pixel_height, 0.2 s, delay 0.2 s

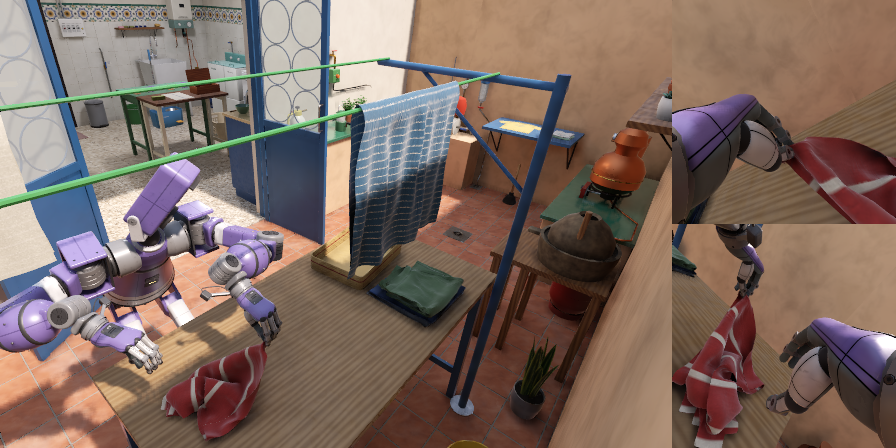R -446 808 675, 41 90 -12, 87 -43 -25, 50, tips 15 14 125, 21 80 125, 4 79 125, -12 80 122. L -160 802 759, 26 95 -18, -77 32 55, 0, tips 19 -47 122, 23 -57 126, 6 -50 124, -12 -49 121. Base. Camera 995, 2 50 87, 100 -4 0

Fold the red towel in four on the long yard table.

R145360191499488496500t500500500m500500501r500500500 L262312259487514484500t502469481i496525488m499508495r500500500 B500500500
